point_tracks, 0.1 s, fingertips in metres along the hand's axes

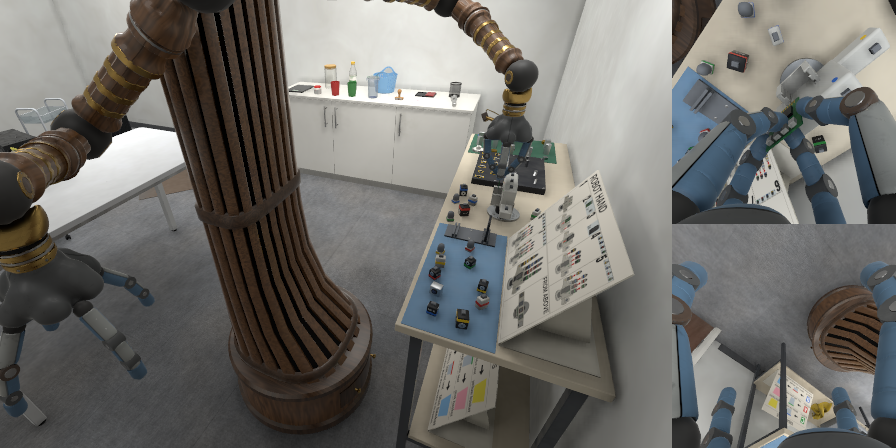R -401 196 568, 3 83 56, 43 -52 74, 195, tips 0 -110 179, 109 0 179, 0 109 179, -109 0 179. L 523 -169 1106, 6 83 55, 42 -53 74, 45, tips 0 32 178, 6 0 176, 0 -33 178, -9 0 178. Base. Camera 1448, -3 -83 -56
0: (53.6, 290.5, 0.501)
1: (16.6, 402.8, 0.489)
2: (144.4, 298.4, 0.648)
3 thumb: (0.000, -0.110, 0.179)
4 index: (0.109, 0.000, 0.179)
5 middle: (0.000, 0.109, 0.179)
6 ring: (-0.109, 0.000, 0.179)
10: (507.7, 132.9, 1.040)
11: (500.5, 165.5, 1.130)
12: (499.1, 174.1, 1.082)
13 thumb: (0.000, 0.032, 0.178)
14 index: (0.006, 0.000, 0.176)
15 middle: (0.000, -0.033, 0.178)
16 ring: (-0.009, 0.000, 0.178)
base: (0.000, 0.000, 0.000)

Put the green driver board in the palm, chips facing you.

0: (53.8, 290.4, 0.501)
1: (16.8, 402.7, 0.489)
2: (144.5, 298.3, 0.648)
10: (512.8, 132.6, 1.055)
11: (505.2, 165.7, 1.140)
12: (504.3, 172.2, 1.103)
13 thumb: (0.000, 0.013, 0.168)
14 index: (-0.015, 0.000, 0.162)
15 middle: (0.000, -0.004, 0.162)
16 ring: (0.020, 0.000, 0.158)
